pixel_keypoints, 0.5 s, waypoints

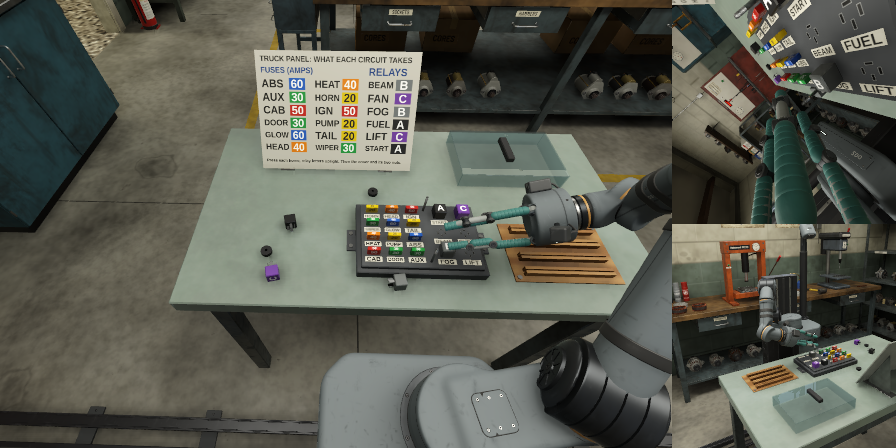R 236 17 641, -93 17 31, 36 48 80, 38. Base. Head 2 54. Camera 647, 0 -59 -81

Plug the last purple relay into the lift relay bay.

R636491389565517438578513455 B500500500 E499500
